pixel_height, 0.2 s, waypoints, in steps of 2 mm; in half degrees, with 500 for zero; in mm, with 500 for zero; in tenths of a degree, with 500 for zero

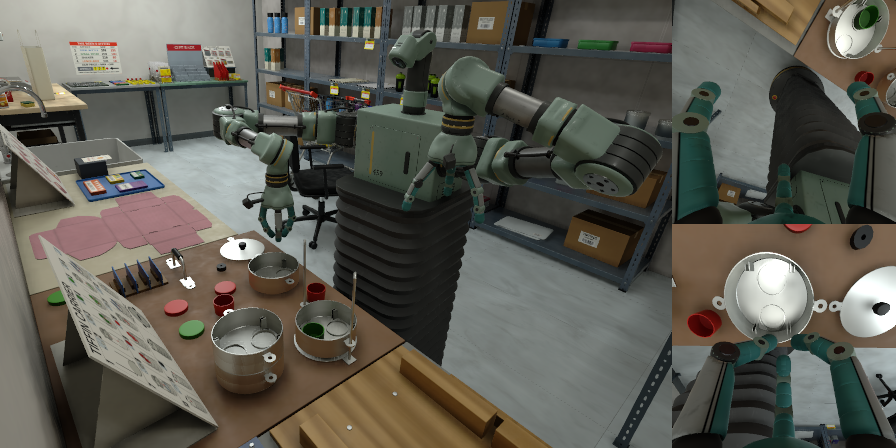R -144 516 993, 0 100 0, -18 0 98, 19, tips 0 -18 147, 15 9 146, -16 9 146. L 238 313 765, 0 100 0, -98 0 -18, 142, tips 0 82 147, 71 -41 147, -71 -41 147. Base. Camera 1499, 2 43 90, 100 -4 0

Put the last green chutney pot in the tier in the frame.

R259234480500477500501i500500500m500500500 L443202593
